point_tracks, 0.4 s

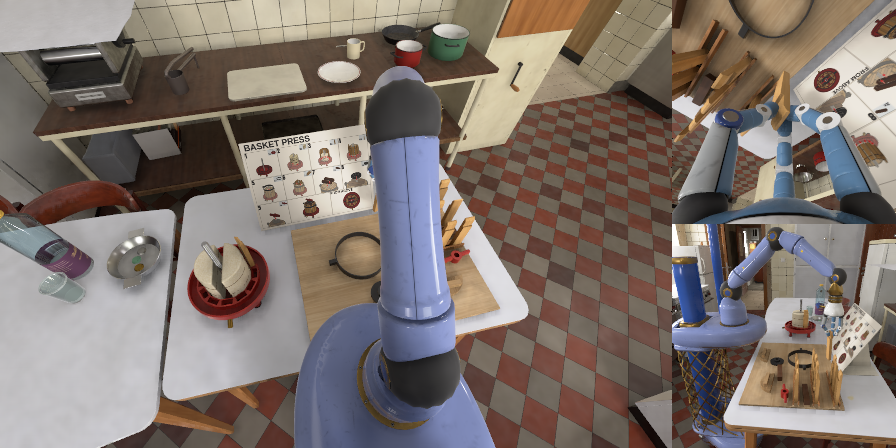R 139 -132 851, 0 57 82, -49 -71 50, 4, tips 0 -15 146, 6 4 145, -6 5 145. Base. Head -13 54. Camera 831, 0 -58 -81
0: (387.3, 147.2, 0.752)
1: (383.7, 181.6, 0.845)
2: (379.1, 176.5, 0.857)
3: (0.000, -0.015, 0.146)
4: (0.006, 0.004, 0.145)
5: (-0.006, 0.005, 0.145)
base: (0.000, 0.000, 0.000)
head: (-0.225, 0.948)

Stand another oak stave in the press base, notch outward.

0: (346.4, 154.2, 0.718)
1: (348.5, 187.3, 0.814)
2: (342.2, 185.0, 0.819)
3: (0.000, -0.001, 0.139)
4: (-0.008, -0.005, 0.135)
5: (0.008, -0.004, 0.136)
